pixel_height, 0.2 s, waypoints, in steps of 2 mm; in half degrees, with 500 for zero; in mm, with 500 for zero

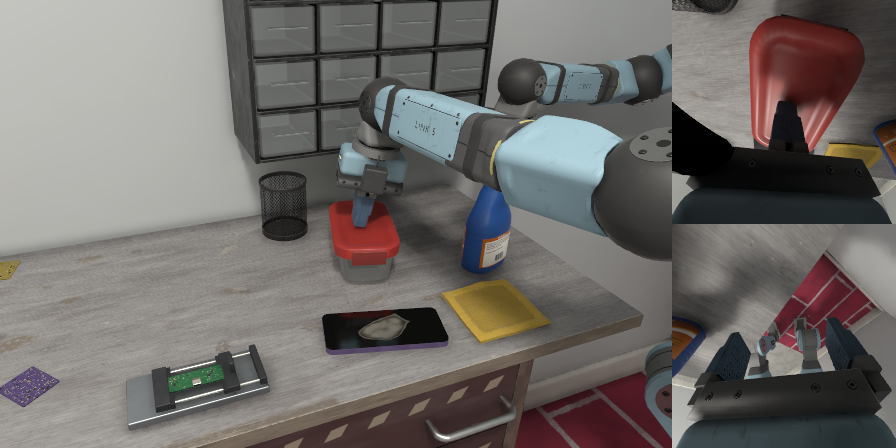R 310 360 882, 0 100 0, 40 0 91, 94. L 37 355 722, -19 98 -2, 98 19 6, 0. Camera 1243, 0 46 89, 100 0 0

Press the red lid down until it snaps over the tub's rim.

R505178442 L358219439500500500500
